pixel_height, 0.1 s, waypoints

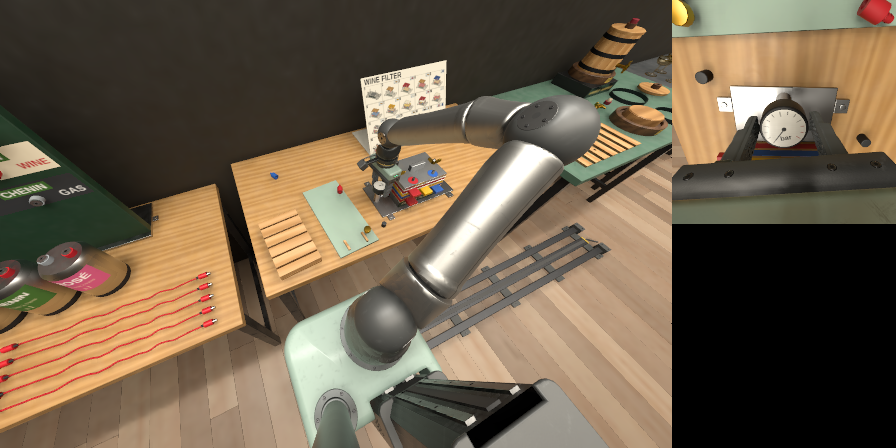R 162 603 563, 3 100 2, -50 0 86, 58. Base. Camera 677, 0 83 56, 100 0 0

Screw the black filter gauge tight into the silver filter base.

R379186075500446500500 B500500500
